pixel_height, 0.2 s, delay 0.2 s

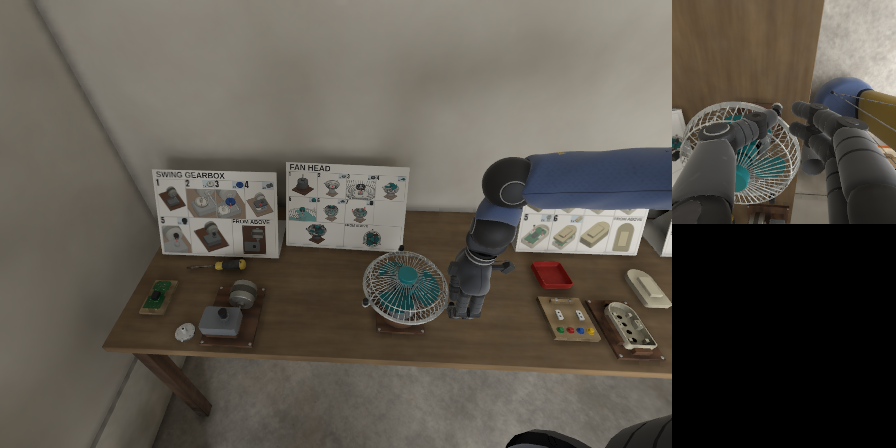R 294 697 426, 1 100 2, -5 2 -100, 16, tips 0 -20 177, 15 19 178, -15 18 178. Base. Camera 890, 0 71 71, 100 0 0

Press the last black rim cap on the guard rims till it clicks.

R455307184503500500499t500500500i500501501m500500500
